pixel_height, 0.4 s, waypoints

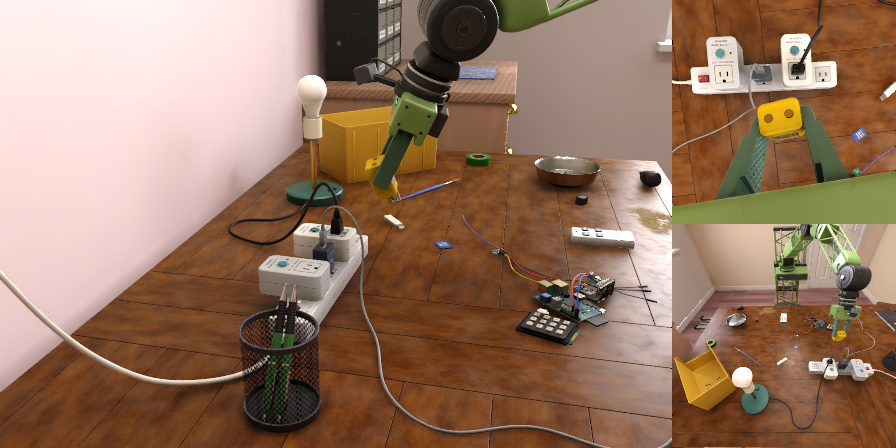R 59 281 888, -37 91 17, 13 -13 98, 37. Base. Camera 453, -1 37 93, 100 2 0

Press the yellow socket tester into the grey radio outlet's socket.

R320205160496517541463 B500500500
